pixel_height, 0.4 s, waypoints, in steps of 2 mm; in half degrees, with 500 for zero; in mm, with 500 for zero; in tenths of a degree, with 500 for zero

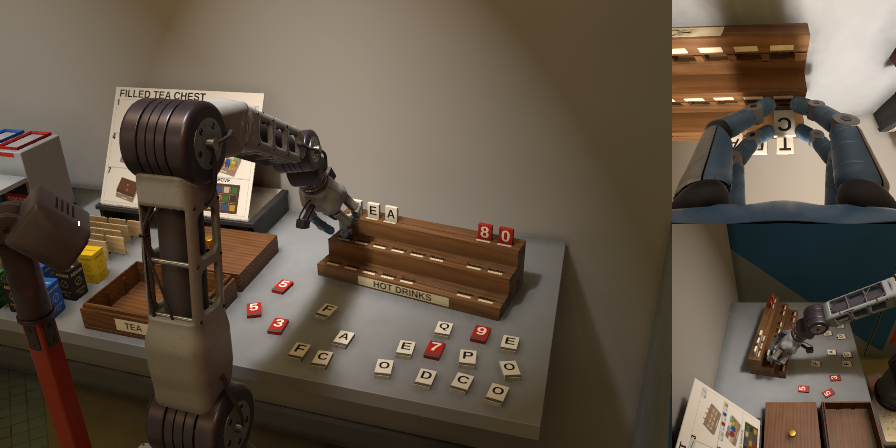R -27 621 1274, 28 83 48, -86 -1 51, 16, tips 18 -17 146, 18 15 146, -18 21 147, -18 -20 147. Base. Camera 1510, -2 44 90, 100 6 0

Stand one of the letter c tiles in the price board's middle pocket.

R339226440501500503499t500500500i500500500m500495499r500505499 B500501500
